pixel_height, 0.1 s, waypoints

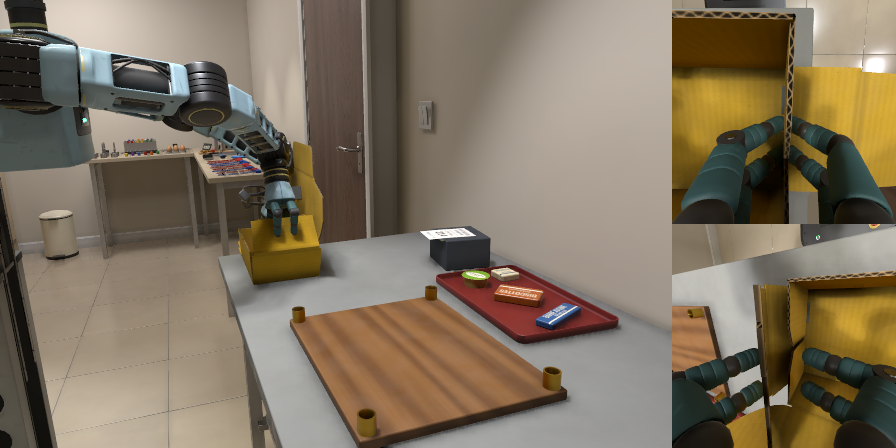R -128 306 1111, 12 91 -40, -26 42 87, 33, tips 19 -26 111, 19 24 111, -19 24 111, -19 -26 111. L -193 380 1327, -18 98 -5, -29 0 96, 0, tips 19 8 130, 19 -5 130, -19 -5 130, -19 8 130. Base. Camera 401, -1 24 97, 100 4 0

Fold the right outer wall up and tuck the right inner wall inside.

R285240093513500504505t500497501i500504501m500504501r500492501 L268249009499501502500t500485493i500522487m500525486r500474486 B500500500
